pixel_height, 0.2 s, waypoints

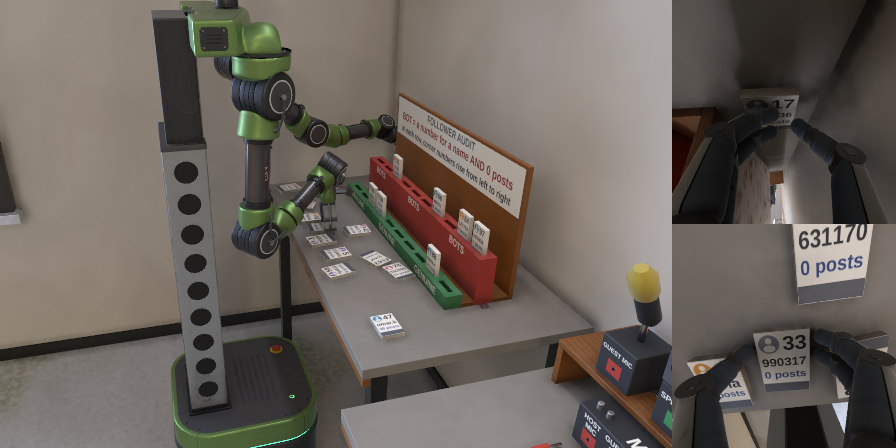R -20 807 1703, 1 100 0, 24 0 -97, 65, tips 0 -42 145, 12 41 147, -12 41 146. L 318 788 2101, 26 82 -51, 96 -15 24, 13, tips 0 16 146, 12 -14 146, -12 -15 147. Base. Camera 824, 1 43 90, 100 -1 0

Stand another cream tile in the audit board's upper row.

R326224015500500500501t500500500i500500500m500501500 L410173035500500500502t500500500i500497501m500500500 B500500500
